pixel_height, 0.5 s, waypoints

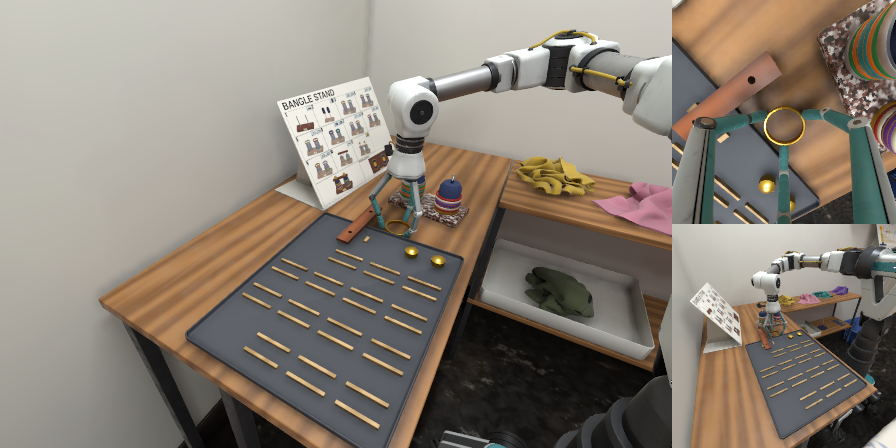R 160 474 688, 0 100 0, 99 0 -13, 61, tips 0 -36 200, 33 19 200, -33 19 199. Camera 485, 1 56 83, 100 -1 0

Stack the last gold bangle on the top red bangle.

R399218033500500500484t500511497i486492497m515492497
